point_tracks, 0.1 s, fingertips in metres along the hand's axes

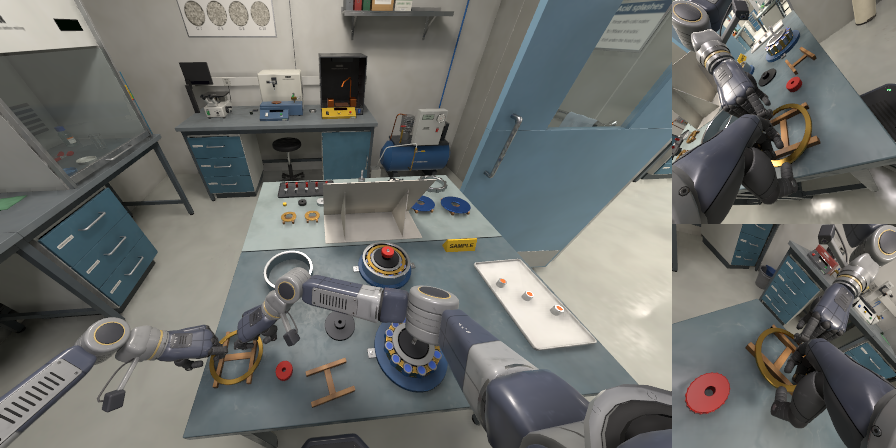R -211 330 615, -5 76 64, -94 18 -29, 12, tips 17 28 107, 17 66 108, 7 44 75, -10 41 66, -21 39 60. L -328 358 583, 5 74 67, -94 26 -22, 12, tips 17 -28 106, 18 -66 108, 6 -43 74, -10 -40 66, -21 -39 60. Base. Camera 683, 0 -76 -66
0: (249.8, 322.2, 0.538)
1: (264.3, 341.2, 0.619)
2: (252.2, 345.1, 0.610)
3 thumb: (0.017, 0.028, 0.107)
4 index: (0.017, 0.066, 0.108)
5 middle: (0.007, 0.044, 0.075)
6 ring: (-0.010, 0.041, 0.066)
7 little: (-0.021, 0.039, 0.060)
10: (186.4, 343.0, 0.503)
11: (202.5, 363.1, 0.580)
12: (215.7, 358.3, 0.587)
13 thumb: (0.017, -0.028, 0.106)
14 index: (0.018, -0.066, 0.108)
15 middle: (0.006, -0.043, 0.074)
16 ring: (-0.010, -0.040, 0.066)
17 little: (-0.021, -0.039, 0.060)
base: (0.000, 0.000, 0.000)

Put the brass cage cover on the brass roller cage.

0: (250.4, 323.0, 0.542)
1: (264.7, 341.7, 0.624)
2: (252.8, 345.5, 0.615)
10: (187.7, 343.6, 0.507)
11: (203.4, 363.6, 0.584)
12: (216.7, 358.7, 0.591)
